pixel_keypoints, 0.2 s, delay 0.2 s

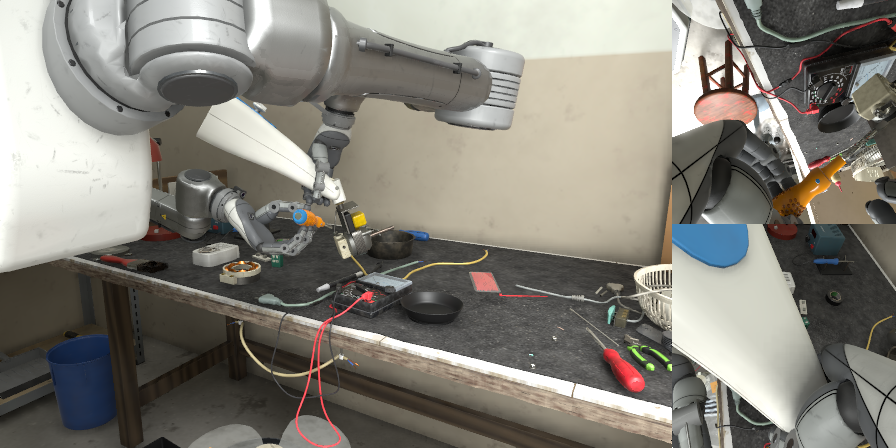R -39 -51 991, -6 97 -25, -30 22 93, 3, tips 18 43 130, 25 65 133, 7 58 130, -11 66 129. L -54 -6 913, 92 -24 -32, -22 -97 10, 22, tips 15 -29 134, 25 -66 135, 7 -69 134, -11 -68 131. Camera 389, -1 -98 -22

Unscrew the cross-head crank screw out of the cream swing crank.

R482373499481456503478459497t491523490i499490498m500498499r500493498 L409509547454487515455508518t497461483i498518493m499511496r500505499
